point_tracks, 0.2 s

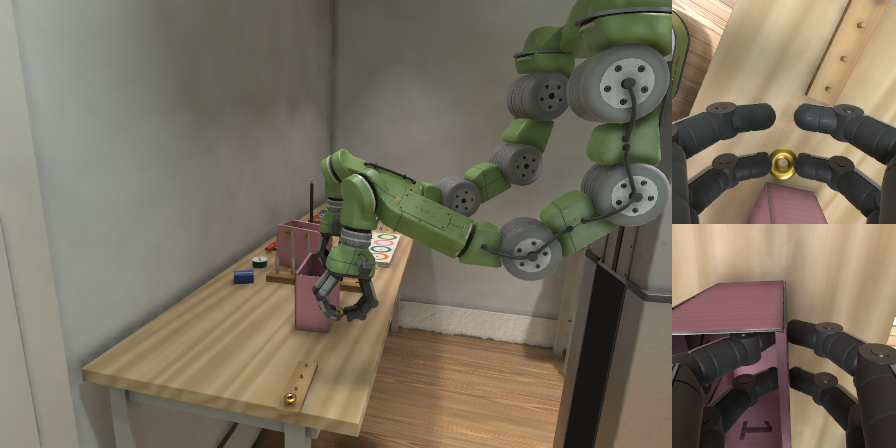R 4 111 1089, -3 97 25, 98 7 -16, 0, tips 19 -8 143, 18 8 143, -18 8 143, -18 -8 143. L 10 186 844, -18 97 14, -96 -14 -26, 10, tips 19 13 131, 18 -13 131, -18 -15 132, -18 15 131. Base. Camera 487, 2 -97 -25
0: (337.7, 221.0, 1.059)
1: (332.5, 266.2, 1.091)
2: (340.3, 266.9, 1.088)
3: (0.019, -0.008, 0.143)
4: (0.018, 0.008, 0.143)
5: (-0.018, 0.008, 0.143)
6: (-0.018, -0.008, 0.143)
10: (351.0, 258.4, 0.828)
11: (332.7, 316.2, 0.840)
12: (347.3, 317.5, 0.848)
13: (0.019, 0.013, 0.131)
14: (0.018, -0.013, 0.131)
15: (-0.018, -0.015, 0.132)
16: (-0.018, 0.015, 0.131)
base: (0.000, 0.000, 0.000)

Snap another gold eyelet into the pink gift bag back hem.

0: (337.8, 222.0, 1.060)
1: (332.7, 267.2, 1.092)
2: (340.4, 267.8, 1.089)
3: (0.019, 0.007, 0.134)
4: (0.018, -0.010, 0.135)
5: (-0.018, -0.010, 0.135)
6: (-0.018, 0.015, 0.129)
10: (356.0, 257.1, 0.825)
11: (337.1, 313.7, 0.845)
12: (351.1, 314.1, 0.856)
15: (-0.018, -0.006, 0.127)
16: (-0.018, 0.007, 0.127)
